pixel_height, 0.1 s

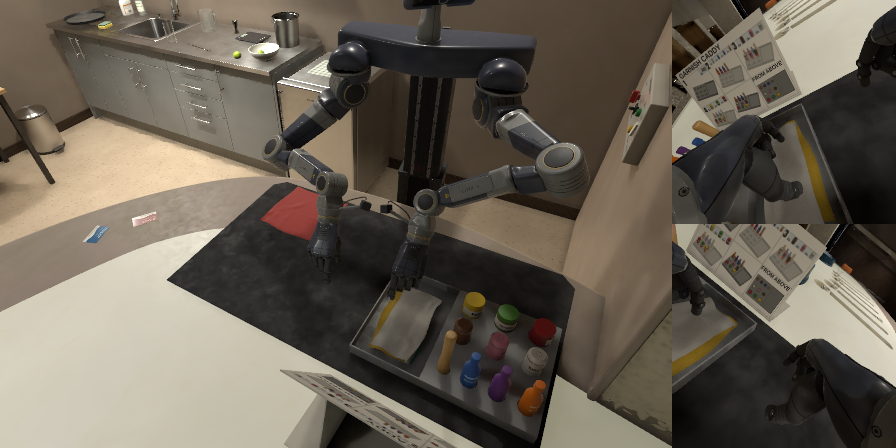R -44 875 780, 10 99 -7, -35 -3 -94, 44, tips 15 6 125, 15 87 125, 6 44 75, -10 40 66, -22 39 59. L 127 876 719, -12 99 2, 38 3 93, 45, tips 15 -6 124, 15 -87 125, 6 -44 74, -10 -40 66, -22 -39 59. Base. Camera 989, -3 67 74, 100 4 0

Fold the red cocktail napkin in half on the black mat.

R332267110500504499499t500500500i500500500m500500500r500500500l500500500 L394285110500505500499t500500500i500500500m500500499r500500500l501499499 B500500500
